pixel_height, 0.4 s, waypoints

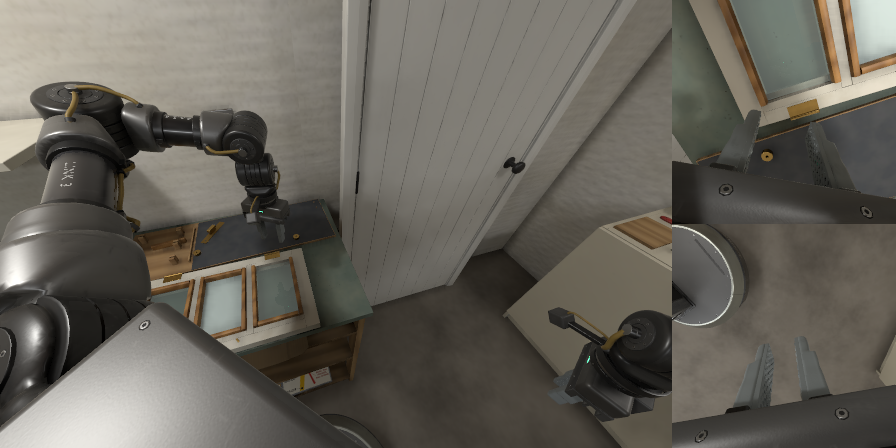R 416 505 94, 0 100 0, 79 0 62, 22. L -182 463 447, -1 100 -4, -97 0 25, 44. Base. Head 29 43. Camera 616, 0 68 73, 100 0 0

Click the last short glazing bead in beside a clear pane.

R560388111500500500500 L230236110482547510477 B500500500
